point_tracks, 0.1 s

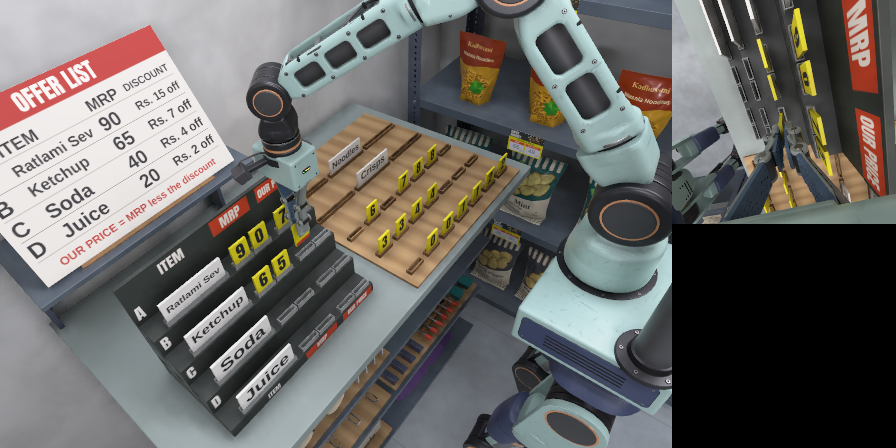R -70 0 914, 9 70 70, -76 -41 51, 4. Base. Camera 847, -10 -70 -70
0: (287.9, 173.9, 0.829)
1: (302.7, 225.4, 0.908)
2: (293.7, 220.3, 0.920)
base: (0.000, 0.000, 0.000)

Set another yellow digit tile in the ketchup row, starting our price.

0: (288.4, 176.0, 0.833)
1: (302.6, 226.8, 0.913)
2: (295.1, 222.5, 0.923)
